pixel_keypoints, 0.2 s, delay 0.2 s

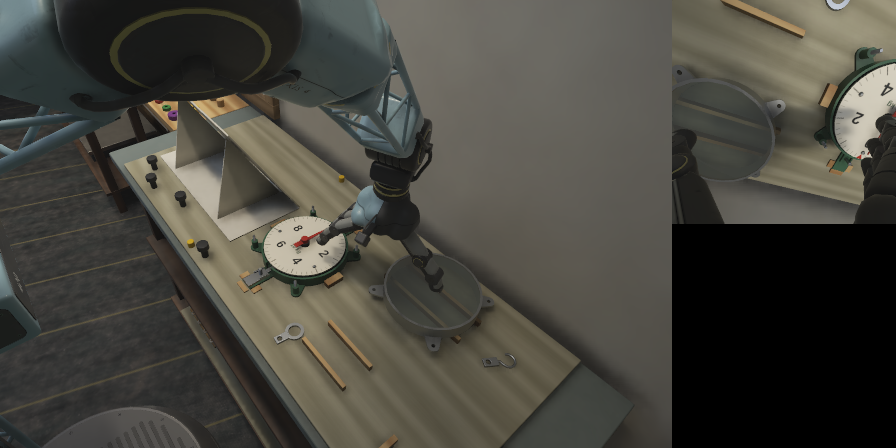R 86 70 844, -3 71 70, -82 -42 39, 152, tips 0 -118 157, 30 118 161, 0 117 161, -30 117 161. Camera 722, 1 -72 -69

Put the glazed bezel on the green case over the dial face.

R602513477626622463559540495t500500499i500501500m500501499r500501500
